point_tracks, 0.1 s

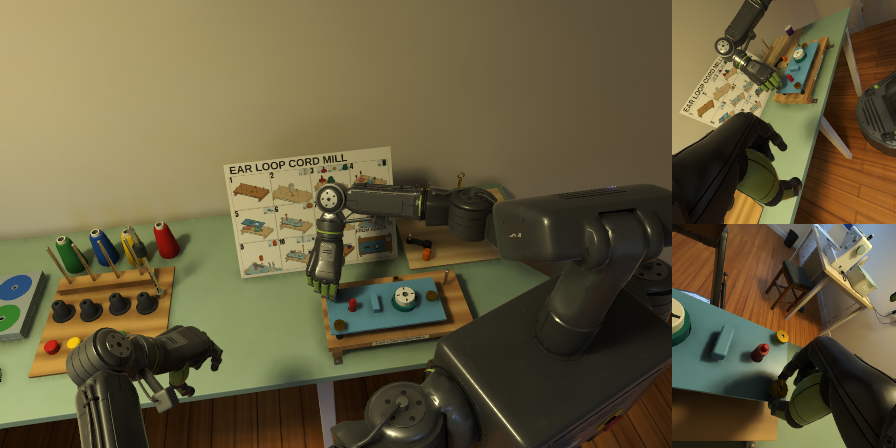R -5 156 1129, 3 70 71, -18 70 -69, 13, tips 15 25 124, 15 62 126, 6 44 74, -10 41 66, -22 39 59. L -230 263 839, 4 71 71, -61 58 -54, 25, tips 15 -19 125, 15 -74 125, 7 -44 74, -10 -40 66, -21 -39 60. Base. Camera 1770, -3 -70 -71
0: (331.0, 256.4, 1.044)
1: (334.0, 284.8, 1.141)
2: (331.4, 296.1, 1.118)
3: (0.015, 0.025, 0.124)
4: (0.015, 0.062, 0.126)
5: (0.006, 0.044, 0.074)
6: (-0.010, 0.041, 0.066)
7: (-0.022, 0.039, 0.059)
10: (182.8, 338.4, 0.755)
11: (191.0, 386.1, 0.827)
12: (210.9, 366.4, 0.852)
13: (0.015, -0.019, 0.125)
14: (0.015, -0.074, 0.125)
15: (0.007, -0.044, 0.074)
16: (-0.010, -0.040, 0.066)
17: (-0.021, -0.039, 0.060)
base: (0.000, 0.000, 0.000)

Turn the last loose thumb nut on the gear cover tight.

0: (331.1, 255.9, 1.045)
1: (334.8, 286.7, 1.137)
2: (331.0, 293.1, 1.124)
3: (0.016, 0.040, 0.121)
4: (0.017, 0.049, 0.121)
5: (0.006, 0.044, 0.071)
6: (-0.010, 0.041, 0.063)
7: (-0.021, 0.039, 0.057)
10: (183.0, 338.3, 0.755)
11: (191.2, 385.9, 0.827)
12: (210.8, 366.4, 0.852)
13: (0.015, -0.019, 0.124)
16: (-0.010, -0.040, 0.065)
17: (-0.022, -0.039, 0.059)
